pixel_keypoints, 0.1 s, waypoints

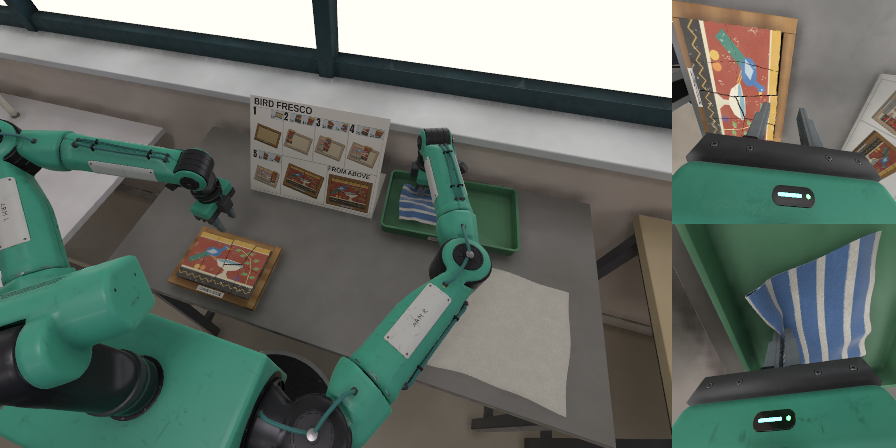R 271 -103 1032, 4 56 83, -25 81 -53, 4. L -303 -8 890, 5 54 84, 38 -79 48, 40. Base. Camera 838, -4 -55 -84

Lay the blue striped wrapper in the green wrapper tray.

R590412501584446503583457499 L375454499 B500500500
